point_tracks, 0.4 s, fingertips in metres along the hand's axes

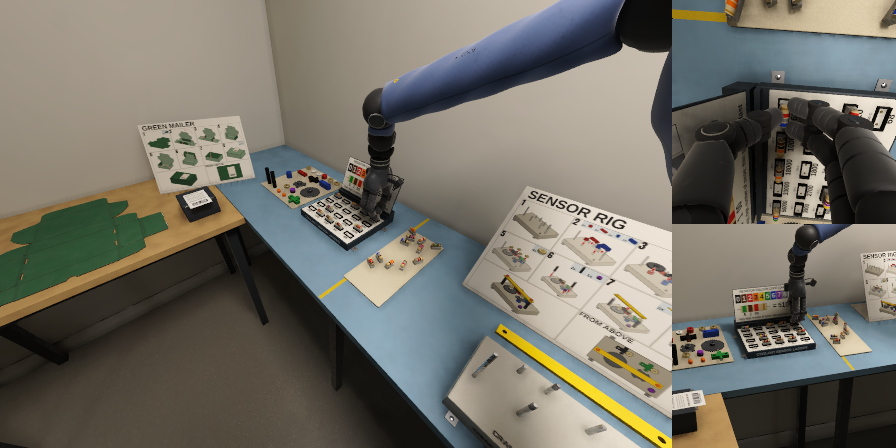R 143 -44 812, 5 77 64, -75 45 -48, 2, tips 0 -12 176, 15 13 178, -15 12 178. Camera 541, 0 -78 -62
0: (377.4, 181.1, 0.735)
1: (377.2, 209.4, 0.817)
2: (373.0, 212.1, 0.806)
3 thumb: (0.000, -0.012, 0.176)
4 index: (0.015, 0.013, 0.178)
5 middle: (-0.015, 0.012, 0.178)

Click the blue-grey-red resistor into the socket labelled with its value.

0: (377.3, 181.5, 0.736)
1: (376.9, 209.9, 0.818)
2: (373.2, 212.3, 0.808)
3 thumb: (0.000, 0.010, 0.165)
4 index: (0.015, -0.005, 0.170)
5 middle: (-0.015, -0.006, 0.170)
